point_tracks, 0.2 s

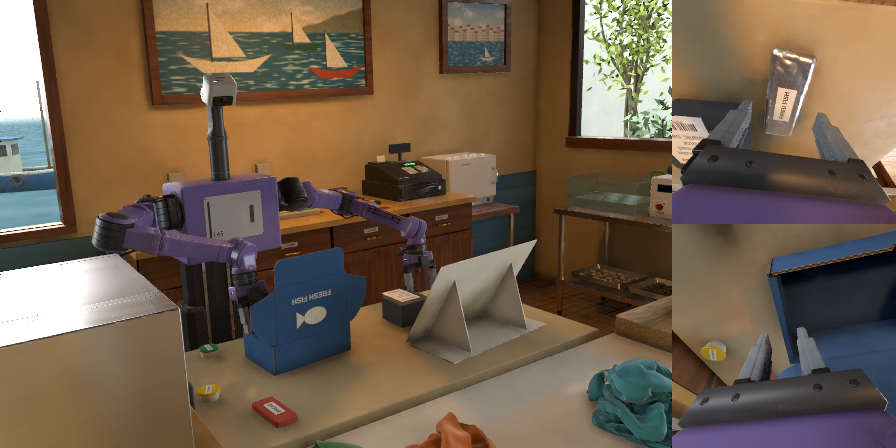R -222 286 1698, 20 98 -1, 80 -16 57, 36. L 299 223 2133, 14 99 2, 90 -13 41, 84. Base. Camera 726, -5 -98 -20
0: (245.8, 283.8, 1.699)
1: (245.4, 329.0, 1.682)
2: (263.4, 323.8, 1.714)
10: (416.4, 253.1, 2.132)
11: (433.6, 284.8, 2.155)
12: (408.2, 290.0, 2.112)
base: (0.000, 0.000, 0.000)

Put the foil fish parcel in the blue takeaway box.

0: (245.7, 283.8, 1.699)
1: (245.4, 329.1, 1.682)
2: (263.3, 323.9, 1.714)
10: (416.2, 260.4, 2.135)
11: (433.3, 291.9, 2.159)
12: (408.1, 297.3, 2.115)
